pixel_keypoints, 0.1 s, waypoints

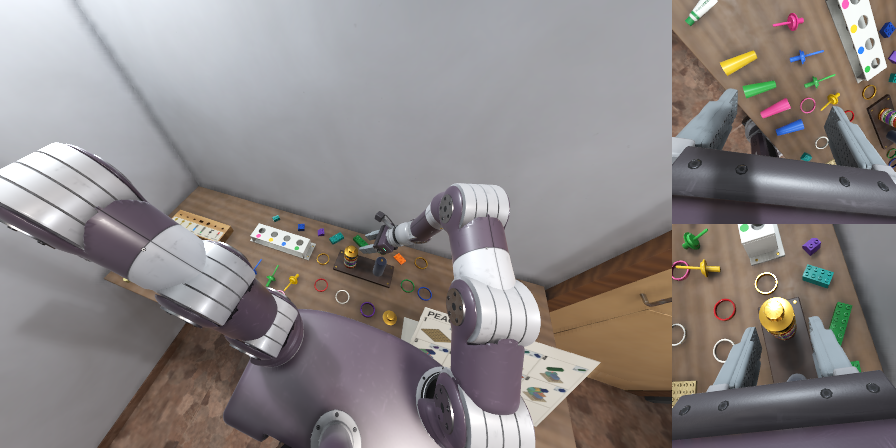R 115 73 835, -59 23 77, 42 -73 54, 52. L -428 115 641, 8 35 93, 88 -47 10, 94. Base. Camera 908, 0 -59 -80

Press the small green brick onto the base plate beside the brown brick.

R555519498526539499533517499 L315545498369544499332573499 B500500500
